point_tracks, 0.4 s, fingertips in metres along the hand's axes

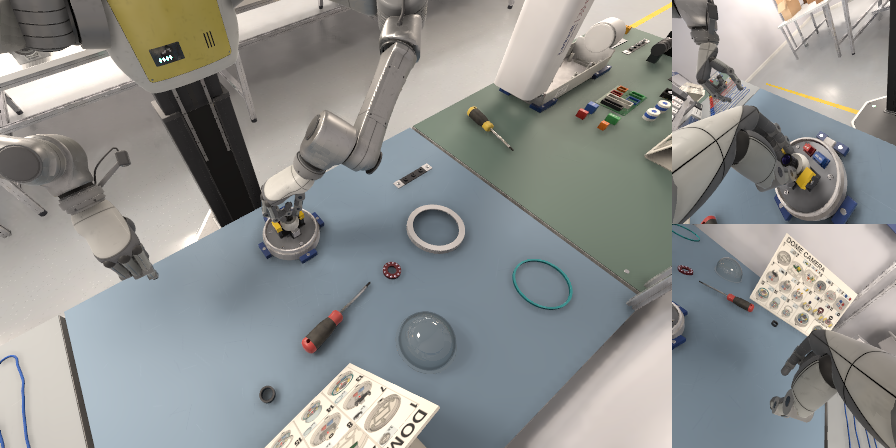R -364 78 657, 5 58 81, 58 64 -49, 22, tips 14 24 134, 16 77 135, 7 47 80, -11 43 71. L -112 -25 777, 4 59 81, 96 -24 12, 16, tips 16 -32 134, 26 -66 136, 7 -63 135, -10 -44 71. Base. Camera 705, -4 -59 -81
0: (111.2, 227.8, 0.559)
1: (143.9, 255.6, 0.667)
2: (150.6, 270.9, 0.646)
3 thumb: (0.014, 0.024, 0.134)
4 index: (0.016, 0.077, 0.135)
5 middle: (0.007, 0.047, 0.080)
6 ring: (-0.011, 0.043, 0.071)
10: (276.6, 175.4, 0.680)
11: (293.6, 210.2, 0.779)
12: (278.3, 213.8, 0.775)
13 thumb: (0.016, -0.032, 0.134)
14 index: (0.026, -0.066, 0.136)
15 middle: (0.007, -0.063, 0.135)
16 ring: (-0.010, -0.044, 0.071)
base: (0.000, 0.000, 0.000)

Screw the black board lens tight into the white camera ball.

0: (111.2, 227.9, 0.559)
1: (143.9, 255.7, 0.667)
2: (150.7, 271.0, 0.646)
10: (276.7, 175.5, 0.680)
11: (290.3, 211.1, 0.779)
12: (281.7, 213.1, 0.776)
13 thumb: (0.016, -0.042, 0.132)
14 index: (0.025, -0.061, 0.135)
15 middle: (0.006, -0.061, 0.135)
16 ring: (-0.010, -0.044, 0.069)
